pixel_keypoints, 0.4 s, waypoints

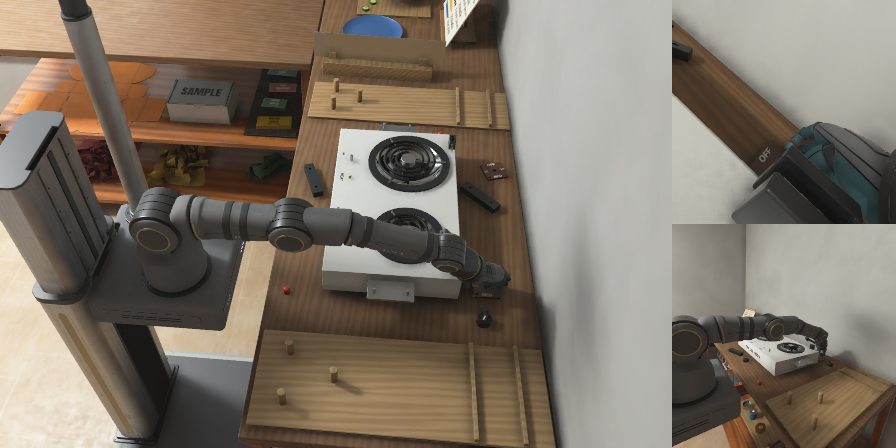R 334 138 1395, 3 50 86, 100 -2 -2, 44, tips 13 0 101, 13 77 101, 5 37 62. Base. Camera 1140, 0 -67 -74

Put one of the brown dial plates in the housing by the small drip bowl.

R657557505635594505659593505t500509490i500493491m500500500 B500500500
